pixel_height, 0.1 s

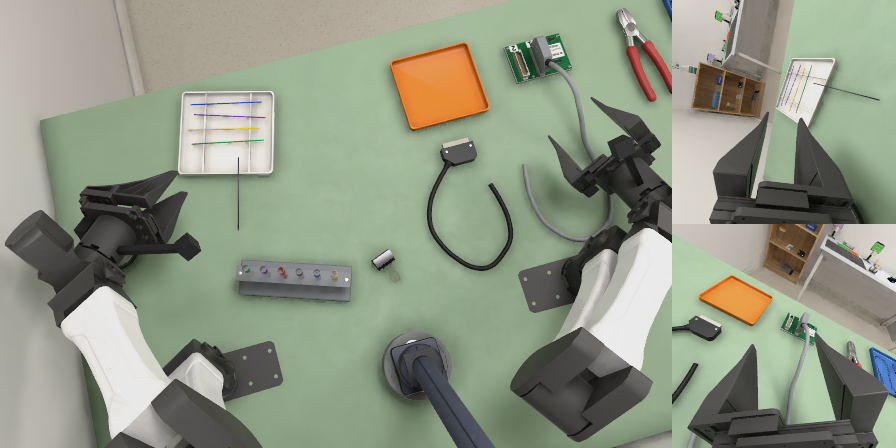R 350 815 330, -41 39 83, 66 -50 56, 75. L -230 803 228, 29 46 84, 14 85 -51, 38. Camera 934, 0 98 21, 100 0 0

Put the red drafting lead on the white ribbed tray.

L185191140513526524493
